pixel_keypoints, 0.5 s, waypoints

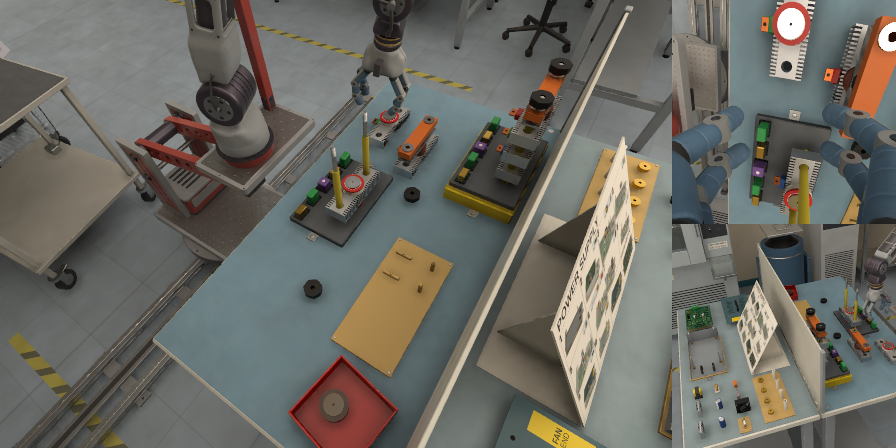R 104 -303 914, -3 51 86, 91 37 -19, 66, tips 19 -41 146, 18 41 146, -18 40 146, -18 -40 146. Camera 766, -8 -57 -82

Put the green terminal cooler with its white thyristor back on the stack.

R562273654540315639565336640t500500500i500500500m500500500r500500500
